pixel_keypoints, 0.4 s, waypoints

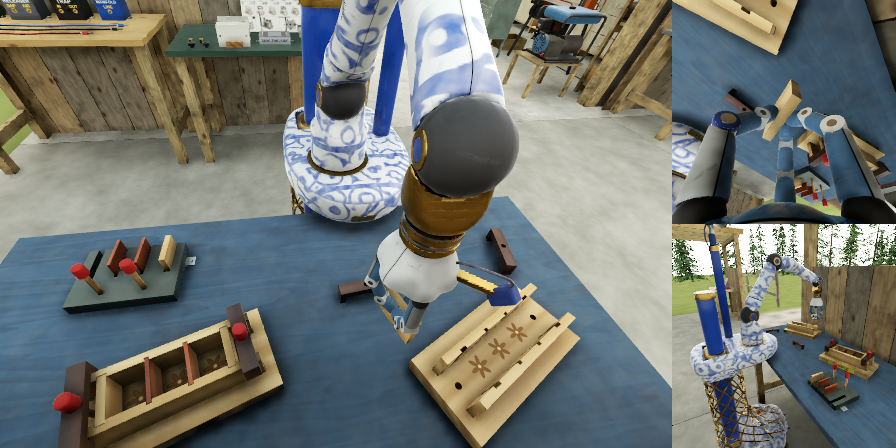R 87 115 412, -4 68 73, -87 34 -36, 6, tips 0 -16 145, 5 7 143, -6 7 142. Base. Camera 570, 4 -69 -72

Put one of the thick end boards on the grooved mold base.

R701600460660663468649675470t500519489i483487487m516487487 B500500500
